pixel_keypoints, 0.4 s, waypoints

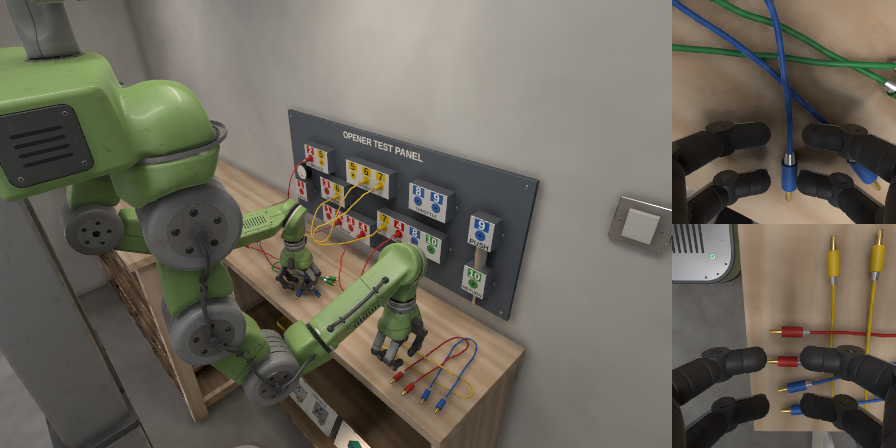R 138 292 897, 5 86 51, 74 -37 56, 20, tips 19 -18 130, 18 18 130, -18 18 130, -18 -18 130. L -110 193 1240, 5 86 51, 97 8 -23, 19, tips 19 18 130, 18 -17 130, -18 -17 130, -18 17 130. Base. Camera 805, -6 -86 -51

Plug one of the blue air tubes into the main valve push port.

R563635500554704498568687502t500500500i500500500m500500500r500500500 L459550506470599505455596507t500500500i500498501m500498501r500502501 B500500500
